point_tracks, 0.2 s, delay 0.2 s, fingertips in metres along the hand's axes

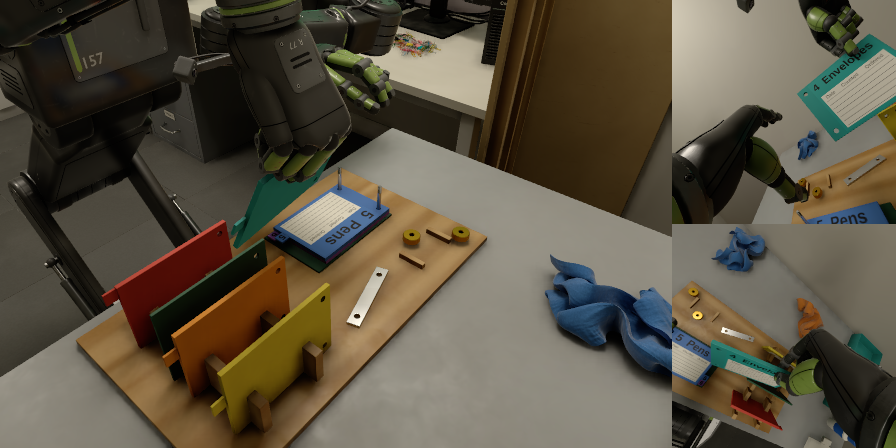R -46 -53 475, -32 52 79, 70 69 -18, 0, tips 15 38 124, 17 54 126, 6 45 63, -10 43 55, -22 42 51. L 9 -122 646, 57 81 15, -57 26 78, 96, tips 16 18 119, 21 -111 122, 4 -113 121, -13 -114 118, -28 -111 98. Base. Camera 1314, -1 -77 -64
0: (323.4, 66.4, 0.380)
1: (277.6, 158.1, 0.476)
2: (292.3, 172.6, 0.473)
3 thumb: (0.015, 0.038, 0.124)
4 index: (0.017, 0.054, 0.126)
5 middle: (0.006, 0.045, 0.063)
6 ring: (-0.010, 0.043, 0.055)
7 little: (-0.022, 0.042, 0.051)
10: (286.3, 44.4, 0.628)
11: (317.1, 143.6, 0.691)
12: (370.9, 105.7, 0.601)
13 thumb: (0.016, 0.018, 0.119)
14 index: (0.021, -0.111, 0.122)
15 middle: (0.004, -0.113, 0.121)
16 ring: (-0.013, -0.114, 0.118)
17 little: (-0.028, -0.111, 0.098)
base: (0.000, 0.000, 0.000)

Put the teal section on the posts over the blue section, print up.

0: (343.7, 56.4, 0.394)
1: (296.1, 148.1, 0.491)
2: (310.4, 162.1, 0.487)
3 thumb: (0.016, 0.050, 0.119)
4 index: (0.019, 0.040, 0.121)
6 ring: (-0.010, 0.043, 0.056)
7 little: (-0.021, 0.041, 0.051)
10: (244.1, 55.8, 0.602)
11: (297.0, 156.9, 0.632)
12: (336.5, 89.5, 0.546)
13 thumb: (0.015, 0.019, 0.119)
14 index: (0.022, -0.114, 0.120)
